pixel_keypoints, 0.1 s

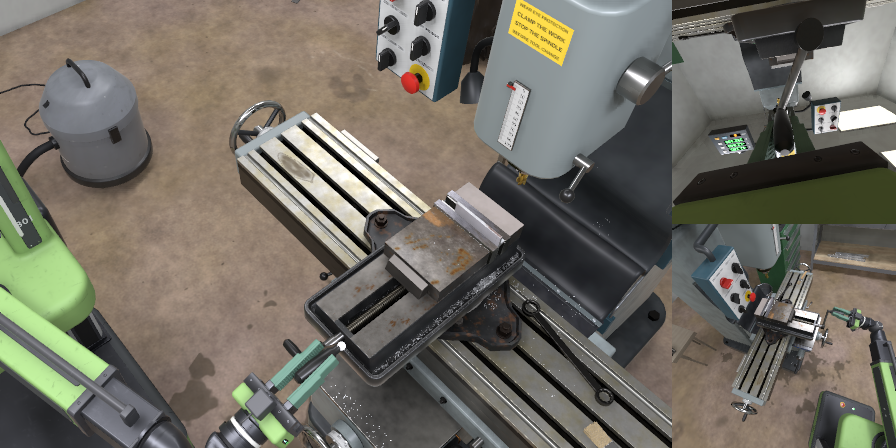R -21 209 1070, 71 -68 19, -66 -56 50, 26. Camera 2047, 1 -60 -80

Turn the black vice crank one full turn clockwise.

R446818499512757518496730513
